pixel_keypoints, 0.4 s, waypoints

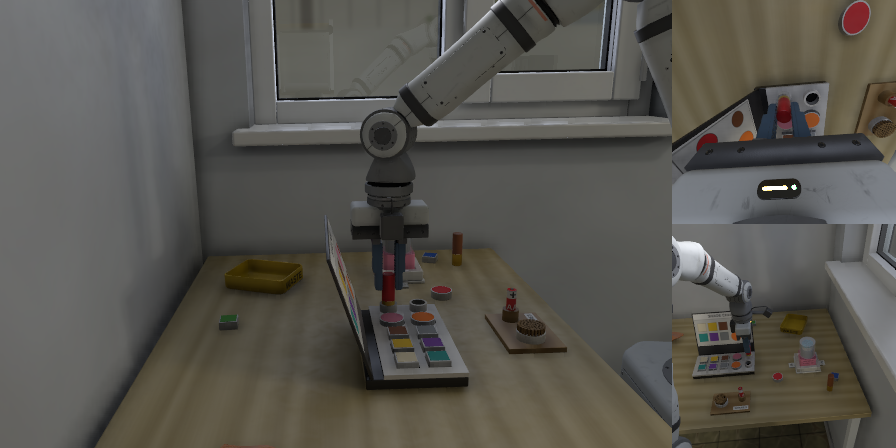R 80 86 873, 2 97 26, 100 -3 3, 19. Base. Camera 377, -2 -97 -25

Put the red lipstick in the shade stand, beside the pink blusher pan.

R551469500533584500569583500 B500500500
